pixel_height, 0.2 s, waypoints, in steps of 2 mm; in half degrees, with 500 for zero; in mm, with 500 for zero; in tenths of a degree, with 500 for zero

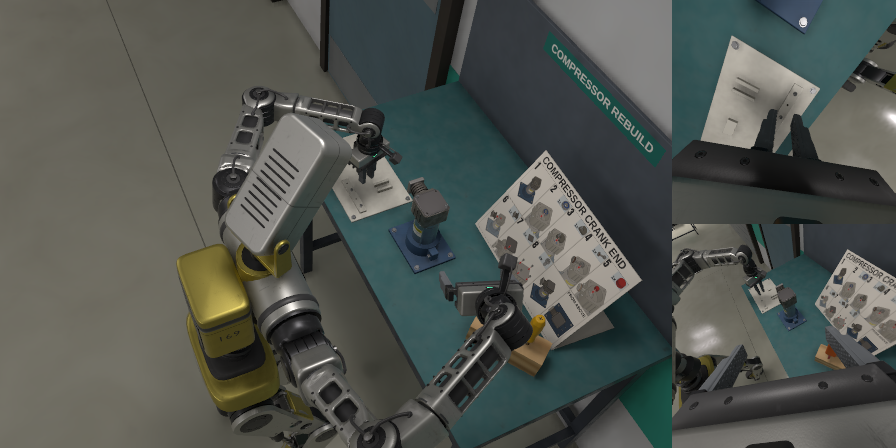R 301 1090 668, -6 59 81, 100 0 7, 110. L 129 1417 1191, 1 100 0, -76 1 -65, 21. Base. Camera 2343, 3 81 59, 100 -3 0

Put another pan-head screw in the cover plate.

R473276626 L358177447500517500500 B500500500
